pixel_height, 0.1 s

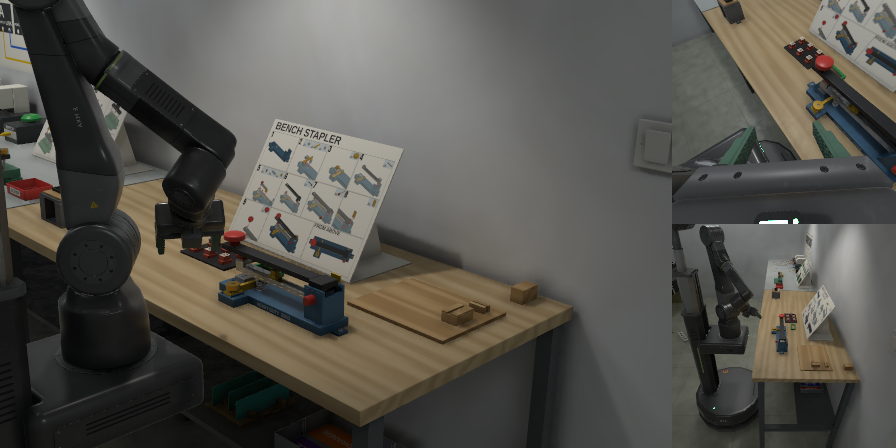R -252 507 1449, -17 71 69, 97 0 25, 80. Base. Camera 668, 1 30 95, 100 -2 0

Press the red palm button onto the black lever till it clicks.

R183249156499500500500
